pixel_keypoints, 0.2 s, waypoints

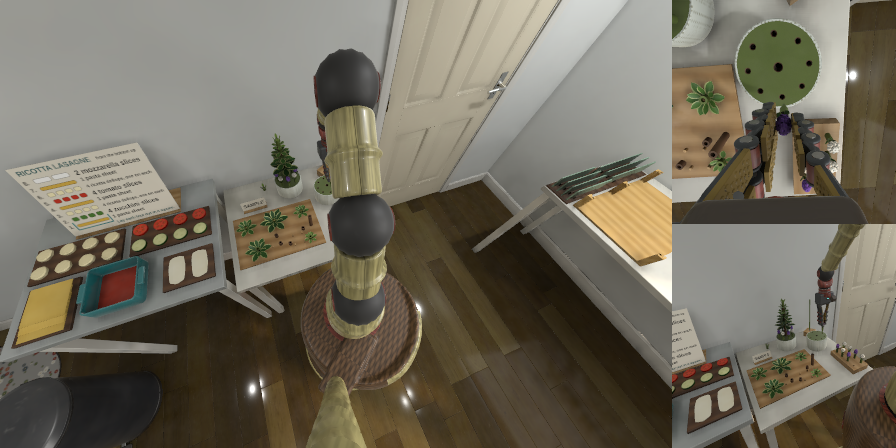R -24 -220 1005, 0 51 86, 95 -27 16, 15. Base. Camera 959, 0 -51 -86

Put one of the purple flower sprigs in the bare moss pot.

R493399514491430514496428512 B500500500
